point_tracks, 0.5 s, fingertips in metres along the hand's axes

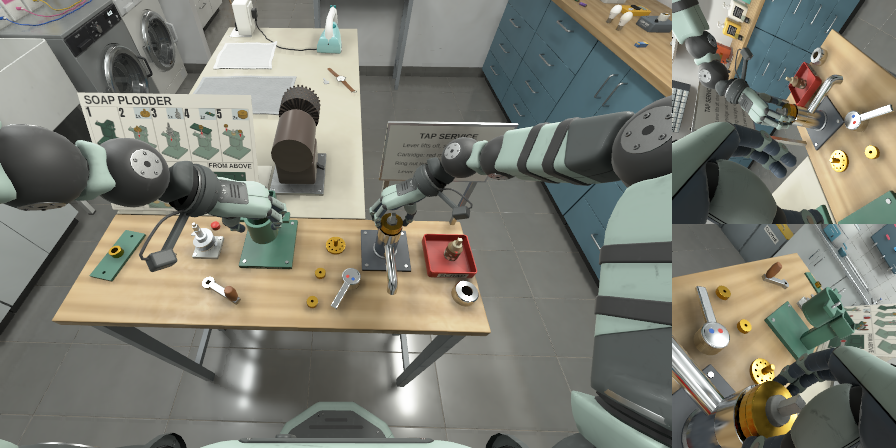R 124 -5 655, -2 59 80, -100 -2 0, 44, tips 13 10 105, 20 67 105, 5 67 106, -9 34 55. L -128 1 479, -7 35 94, -97 19 -14, 40, tips 13 -13 105, 20 -65 105, 5 -66 105, -8 -33 55. Base. Head 0 53. Camera 644, 0 -60 -80
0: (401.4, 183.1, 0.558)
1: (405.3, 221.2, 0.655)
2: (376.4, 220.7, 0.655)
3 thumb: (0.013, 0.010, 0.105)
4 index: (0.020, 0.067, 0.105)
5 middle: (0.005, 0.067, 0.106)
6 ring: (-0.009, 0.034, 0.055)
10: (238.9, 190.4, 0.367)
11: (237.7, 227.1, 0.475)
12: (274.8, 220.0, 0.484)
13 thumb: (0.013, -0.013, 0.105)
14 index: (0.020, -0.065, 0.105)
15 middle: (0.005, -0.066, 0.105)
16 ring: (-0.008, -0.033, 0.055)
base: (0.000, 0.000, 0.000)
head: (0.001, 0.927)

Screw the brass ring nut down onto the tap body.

0: (400.9, 183.0, 0.557)
1: (399.2, 226.8, 0.644)
2: (381.9, 215.4, 0.662)
3 thumb: (0.014, 0.033, 0.100)
4 index: (0.019, 0.056, 0.104)
5 middle: (0.005, 0.056, 0.103)
6 ring: (-0.009, 0.034, 0.051)
10: (239.6, 190.9, 0.366)
11: (238.0, 227.5, 0.474)
12: (275.6, 220.3, 0.482)
13 thumb: (0.012, -0.012, 0.105)
16 ring: (-0.008, -0.034, 0.055)
